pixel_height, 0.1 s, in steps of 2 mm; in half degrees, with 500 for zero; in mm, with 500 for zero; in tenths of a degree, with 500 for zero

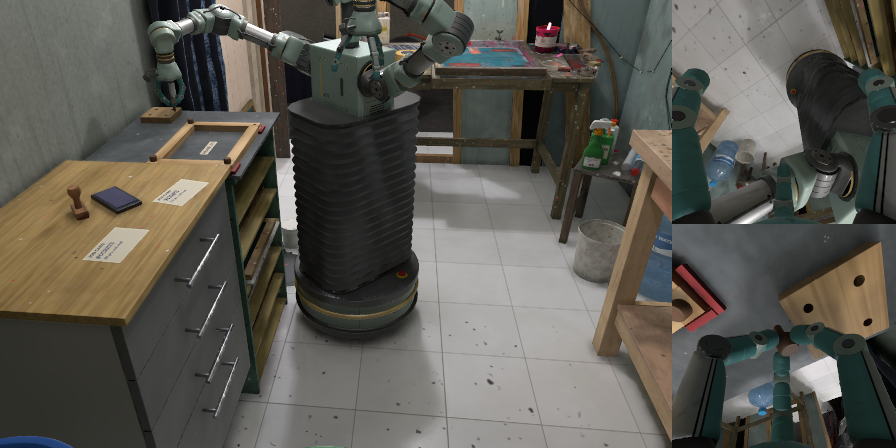R -605 603 1921, -3 100 9, -39 -9 91, 17, tips 0 -14 143, 16 6 145, -17 7 145. L 69 389 1511, 0 100 0, -99 0 15, 142, tips 0 82 147, 71 -41 147, -71 -41 147. Base. Camera 1599, -1 51 86, 100 2 0

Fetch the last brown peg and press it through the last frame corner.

R168101498522500509485t500500500i492498497m508499497 L363066605 B500500500
